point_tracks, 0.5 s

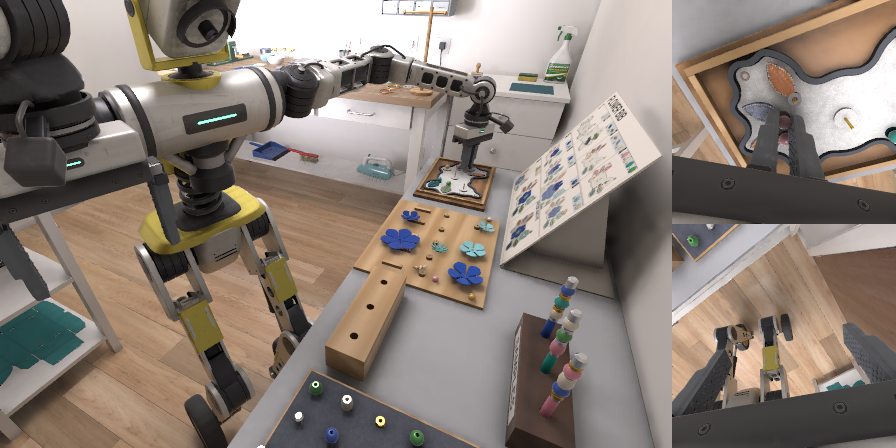R -226 32 349, 0 83 55, -73 38 -57, 110. L 382 -173 1016, 1 83 55, -86 29 -43, 11. Base. Camera 457, 0 -83 -56
0: (55.7, 139.0, 0.282)
1: (173.8, 229.4, 0.385)
2: (29.6, 286.0, 0.312)
10: (474.7, 123.1, 0.950)
11: (462.1, 165.0, 1.010)
12: (469.5, 162.7, 1.023)
base: (0.000, 0.000, 0.000)

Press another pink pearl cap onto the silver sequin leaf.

10: (474.3, 125.7, 0.954)
11: (463.1, 166.8, 1.016)
12: (467.8, 165.3, 1.025)
